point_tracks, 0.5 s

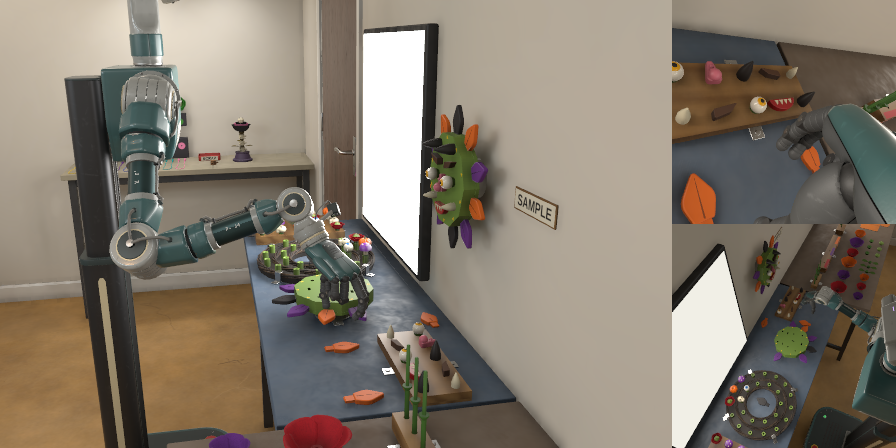R 13 166 1244, 0 96 29, 80 18 -57, 62, tips 15 8 124, 23 85 126, 6 85 125, -10 41 65, -21 40 59. Base. Camera 626, -1 -96 -28
0: (341.5, 249.5, 1.209)
1: (325.0, 301.1, 1.268)
2: (358.2, 311.5, 1.220)
3: (0.015, 0.008, 0.124)
4: (0.023, 0.085, 0.126)
5: (0.006, 0.085, 0.125)
6: (-0.010, 0.041, 0.065)
7: (-0.021, 0.040, 0.059)
base: (0.000, 0.000, 0.000)

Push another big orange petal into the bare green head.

0: (363.7, 297.4, 1.098)
1: (355.7, 348.3, 1.169)
2: (370.6, 369.5, 1.094)
5: (0.006, 0.085, 0.126)
6: (-0.010, 0.040, 0.066)
7: (-0.022, 0.039, 0.060)
